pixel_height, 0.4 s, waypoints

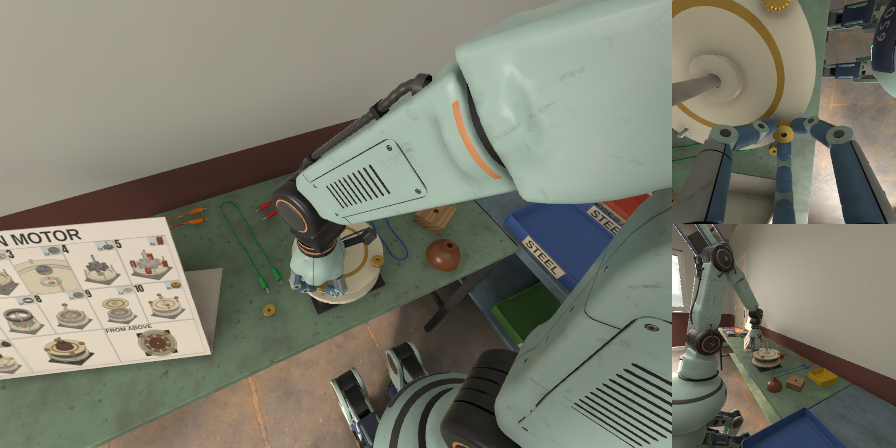R -28 517 224, 0 100 -1, -14 -1 -99, 19, tips 0 -18 146, 15 9 146, -15 9 146. Base. Head -25 55. Camera 623, 0 82 57, 100 0 0

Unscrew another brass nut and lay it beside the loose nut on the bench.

R320281107501408501485t500512495i483490490m518490490 B500500500 E499500
